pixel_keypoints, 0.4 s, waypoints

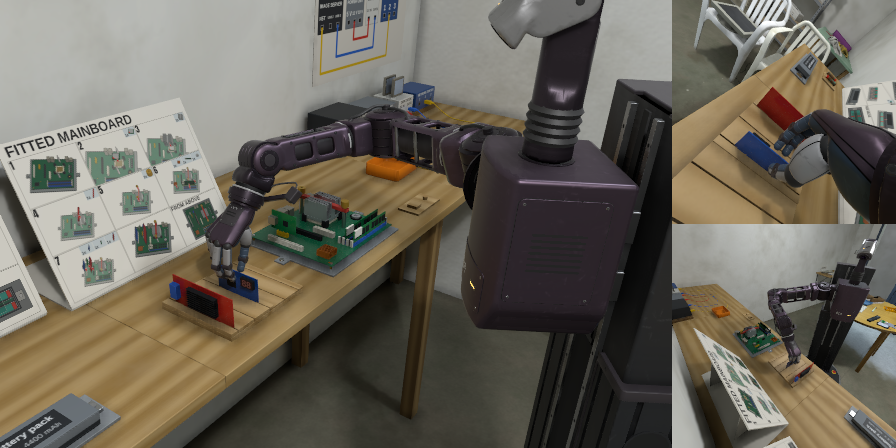R -178 82 1159, -2 88 48, -55 39 -74, 17, tips 13 25 104, 20 54 105, 5 54 105, -8 34 56, -18 33 50. Base. Camera 651, 5 -90 -43

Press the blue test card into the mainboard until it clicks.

R395479501405563499393574502t500504500i500494500m500496500r500500499l500500500 B500500500
